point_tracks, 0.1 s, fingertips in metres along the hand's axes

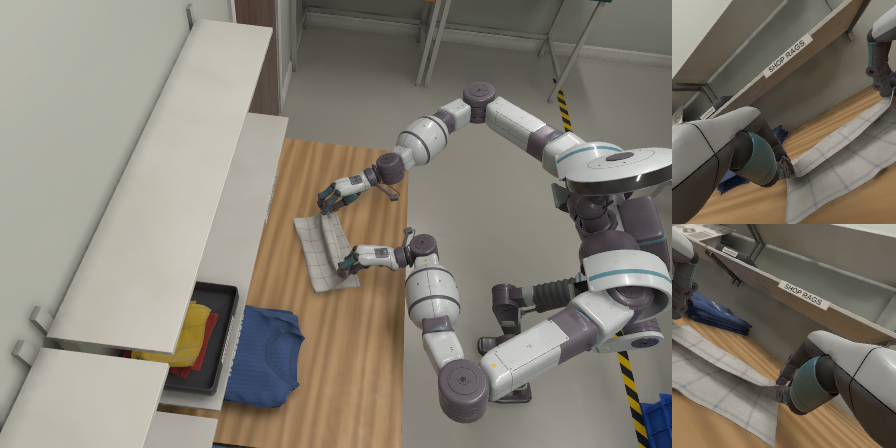R -28 -50 1703, -60 61 51, -72 -14 -68, 0, tips 22 51 151, 30 69 154, 6 69 153. L 32 145 1569, -63 51 59, 77 28 58, 0, tips 18 -51 153, 25 -66 156, 6 -68 152. Base. Camera 2194, 7 -58 -81
0: (348.4, 185.4, 1.642)
1: (328.7, 208.8, 1.710)
2: (324.4, 207.9, 1.697)
3 thumb: (0.022, 0.051, 0.151)
4 index: (0.030, 0.069, 0.154)
5 middle: (0.006, 0.069, 0.153)
10: (371.0, 251.3, 1.498)
11: (347.6, 270.2, 1.575)
12: (342.8, 268.7, 1.563)
13 thumb: (0.018, -0.051, 0.153)
14 index: (0.025, -0.066, 0.156)
15 middle: (0.006, -0.068, 0.152)
base: (0.000, 0.000, 0.000)

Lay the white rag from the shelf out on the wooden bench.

0: (349.0, 185.3, 1.642)
1: (329.3, 208.7, 1.711)
2: (325.0, 207.8, 1.697)
3 thumb: (0.024, 0.070, 0.144)
4 index: (0.029, 0.054, 0.148)
5 middle: (0.006, 0.063, 0.151)
10: (371.6, 251.3, 1.499)
11: (348.2, 270.3, 1.576)
12: (343.4, 268.8, 1.564)
13 thumb: (0.024, -0.076, 0.142)
14 index: (0.029, -0.044, 0.147)
15 middle: (0.006, -0.067, 0.151)
